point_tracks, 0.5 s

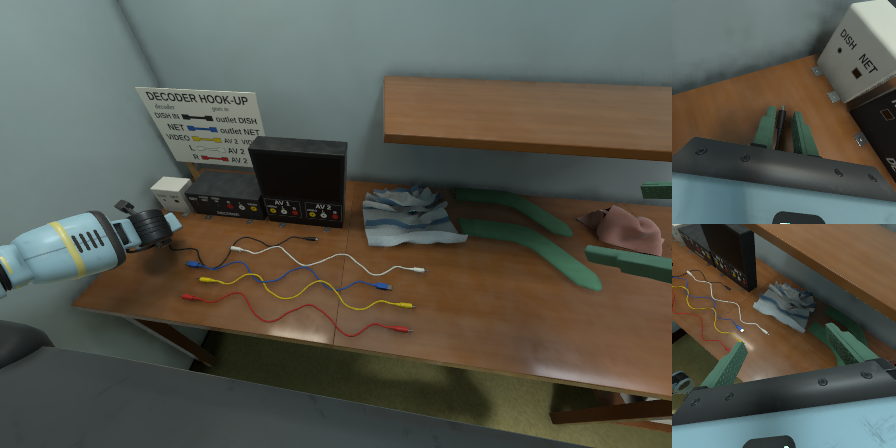R 352 -2 275, -29 -13 95, 75 -65 14, 110. L -533 28 700, -53 9 84, 69 -53 49, 23. Base. Head 9 47. Camera 565, 0 -68 -73
0: (887.1, 242.5, 0.162)
1: (598.0, 257.5, 0.266)
2: (659.9, 187.0, 0.285)
10: (154.3, 229.5, 0.599)
11: (166.8, 228.4, 0.711)
12: (151.8, 236.2, 0.689)
base: (0.000, 0.000, 0.000)
head: (0.151, 0.819)

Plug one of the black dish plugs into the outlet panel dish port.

0: (887.7, 242.6, 0.162)
1: (598.2, 257.6, 0.266)
2: (660.1, 187.0, 0.284)
10: (156.0, 230.8, 0.606)
11: (167.7, 229.8, 0.717)
12: (152.9, 237.6, 0.695)
base: (0.000, 0.000, -0.001)
